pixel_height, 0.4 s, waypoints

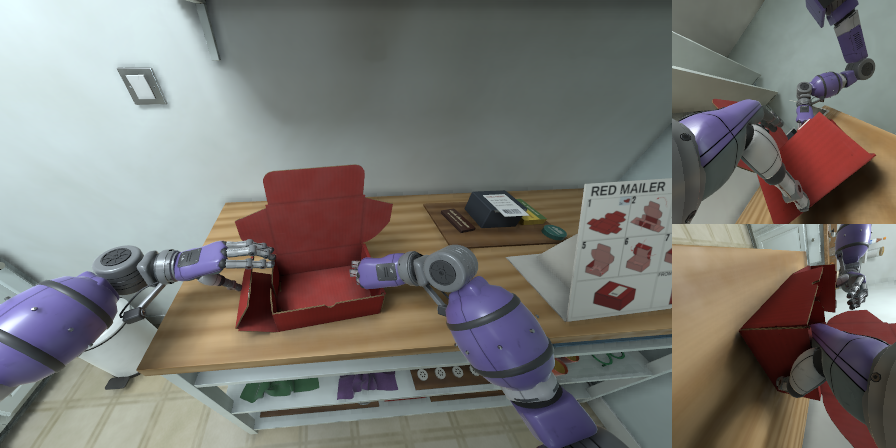R 82 459 350, -6 74 67, -99 4 -13, 6, tips 12 38 123, 20 57 124, 4 59 123, -13 58 122. L -176 389 296, 69 68 25, -70 72 0, 96, tips 15 18 121, 21 -106 124, 4 -107 126, -12 -106 122. Base. Head -4 40. Camera 489, 0 64 77, 100 0 0

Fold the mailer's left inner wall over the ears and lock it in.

R367274028500500500495t502514494i500494498m500499500r501498499 L254269113500500499500t500489503i500500500m500500500r500500500
